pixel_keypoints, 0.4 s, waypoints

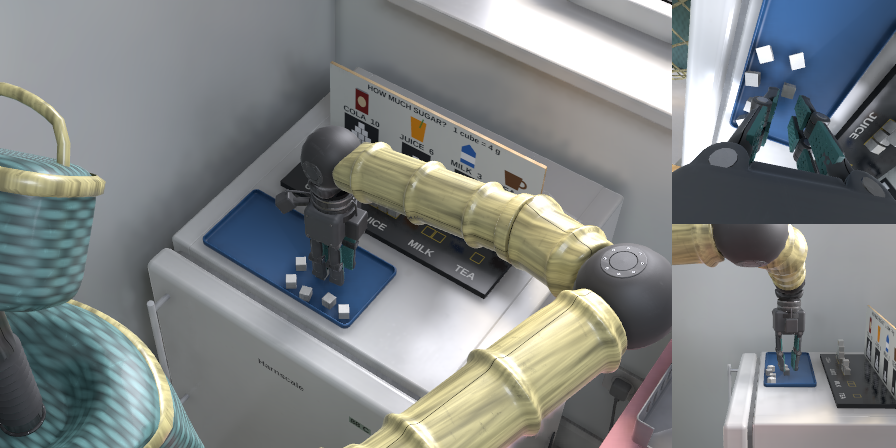R -3 60 1711, 1 66 75, 48 -66 57, 24. Base. Camera 2236, 0 -65 -76

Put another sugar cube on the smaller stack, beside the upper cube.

R496490508 B500500500
